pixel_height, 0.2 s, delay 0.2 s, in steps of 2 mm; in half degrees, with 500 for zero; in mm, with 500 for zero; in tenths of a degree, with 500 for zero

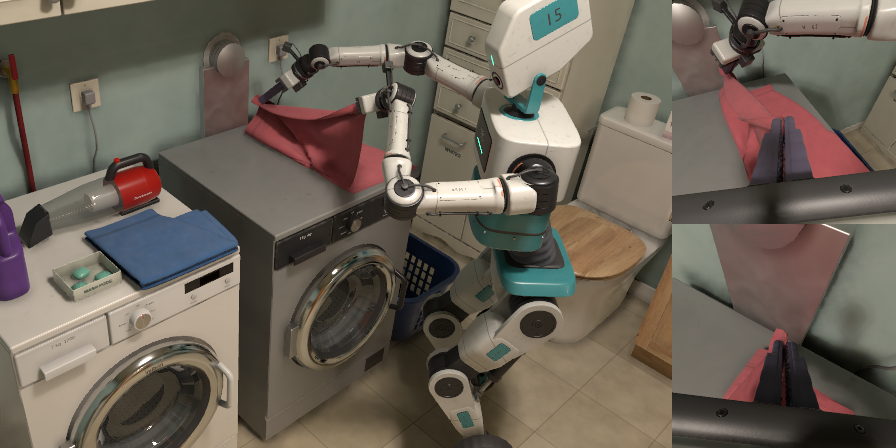R -153 962 2139, -65 71 27, 39 0 92, 5. L 145 838 1874, -31 49 82, 91 -11 41, 4. Base. Camera 1937, 5 56 83, 100 -8 0

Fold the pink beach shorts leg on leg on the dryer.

R258100488501497500498 L359106549499497501496 B499500493
